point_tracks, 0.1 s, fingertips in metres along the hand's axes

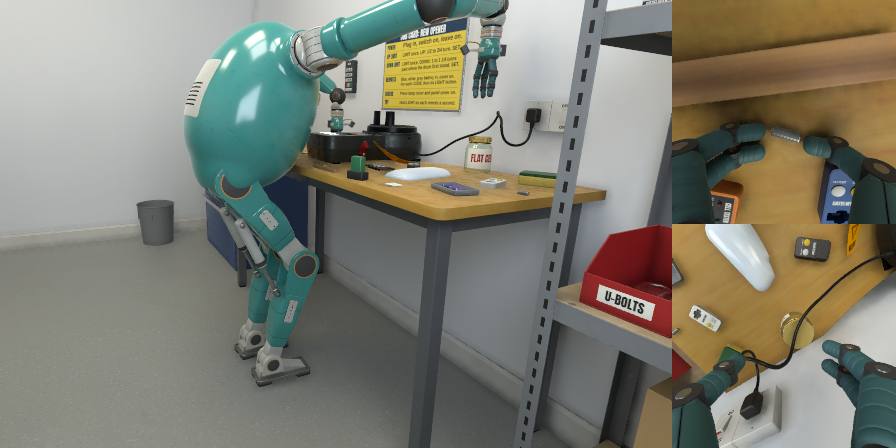R 441 -391 1294, -3 97 26, 2 -26 97, 84, tips 0 -52 145, 12 50 147, -12 50 147. L 2 -331 1966, -2 96 27, 26 26 -93, 36, tips 0 27 129, 12 -26 130, -12 -26 130. Base. Camera 936, 3 -97 -26
0: (488.6, 48.0, 1.263)
1: (489.3, 90.6, 1.243)
2: (478.5, 91.8, 1.344)
3 thumb: (0.000, -0.052, 0.145)
4 index: (0.012, 0.050, 0.147)
5 middle: (-0.012, 0.050, 0.147)
10: (336.1, 122.3, 1.934)
11: (337.2, 150.3, 1.940)
12: (333.9, 149.0, 1.992)
13 thumb: (0.000, 0.027, 0.129)
14 index: (0.012, -0.026, 0.130)
15 middle: (-0.012, -0.026, 0.130)
base: (0.000, 0.000, 0.000)

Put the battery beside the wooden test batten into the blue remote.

0: (488.7, 48.2, 1.264)
1: (489.4, 90.8, 1.244)
2: (478.6, 92.1, 1.345)
10: (336.0, 123.8, 1.936)
11: (337.0, 151.7, 1.941)
12: (333.7, 150.4, 1.993)
13 thumb: (0.000, 0.027, 0.130)
14 index: (0.012, -0.027, 0.131)
15 middle: (-0.012, -0.027, 0.131)
